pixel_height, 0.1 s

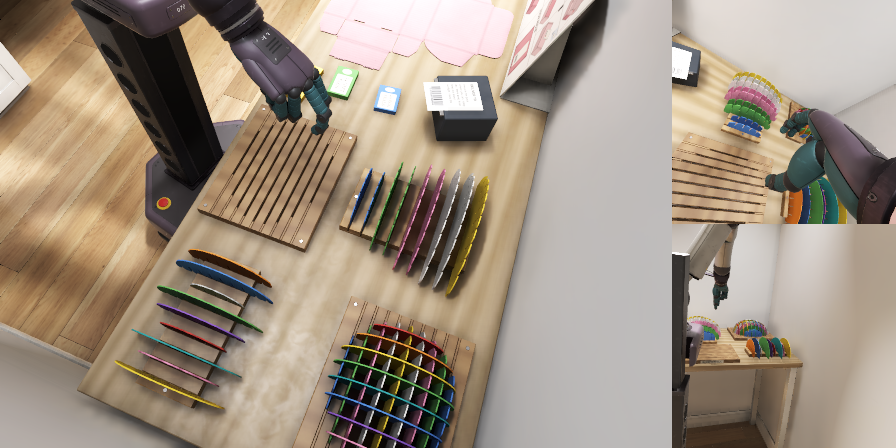R -48 498 433, 1 100 -1, 84 -1 -55, 70, tips 15 3 124, 24 87 125, 6 91 125, -10 40 66, -21 39 60. Base. Camera 754, 2 90 44, 100 -3 0

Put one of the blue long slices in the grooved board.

R336121242497490494478t500513500i500487500m501488500r500501500l500500500 B500500500
